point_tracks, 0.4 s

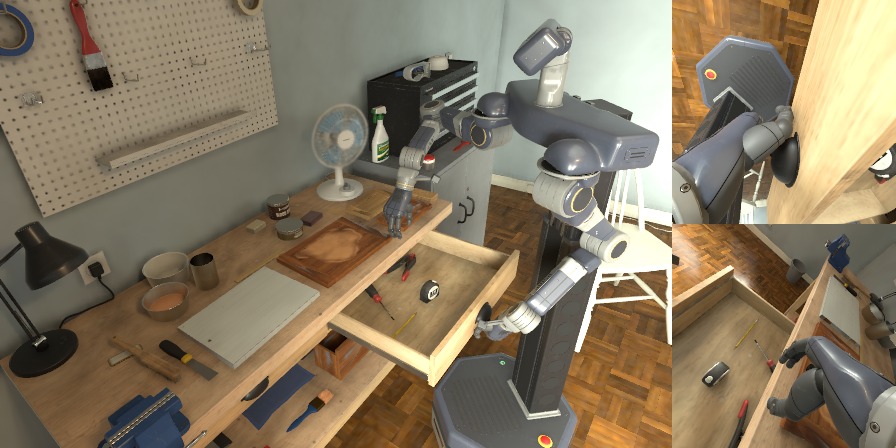R 226 16 1493, 19 78 60, -62 57 -54, 56, tips 15 12 124, 24 82 125, 6 83 125, -10 40 66, -21 39 60. L 480 299 1454, -15 -32 94, -9 -94 -34, 0, tips 54 -89 73, 20 -36 107, 5 -38 105, -16 -134 108, -35 -118 92. Camera 1057, -7 -86 -51
0: (398.5, 198.8, 1.421)
1: (408.2, 221.5, 1.514)
2: (396.2, 234.4, 1.473)
3: (0.015, 0.012, 0.124)
4: (0.024, 0.082, 0.125)
5: (0.006, 0.083, 0.125)
6: (-0.010, 0.040, 0.066)
7: (-0.021, 0.039, 0.060)
10: (500.2, 334.8, 1.341)
11: (482.0, 311.7, 1.450)
12: (481.9, 317.0, 1.457)
13: (0.054, -0.089, 0.073)
14: (0.020, -0.036, 0.107)
15: (0.005, -0.038, 0.105)
16: (-0.016, -0.134, 0.108)
17: (-0.035, -0.118, 0.092)

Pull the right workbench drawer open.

0: (403.0, 201.5, 1.429)
1: (410.9, 222.1, 1.527)
2: (401.2, 236.2, 1.484)
3: (0.015, 0.011, 0.124)
5: (0.006, 0.082, 0.126)
10: (501.3, 335.3, 1.340)
11: (483.2, 312.1, 1.449)
12: (483.1, 317.4, 1.455)
13: (0.053, -0.088, 0.072)
14: (0.020, -0.035, 0.107)
15: (0.007, -0.037, 0.101)
16: (-0.016, -0.133, 0.108)
17: (-0.034, -0.117, 0.092)
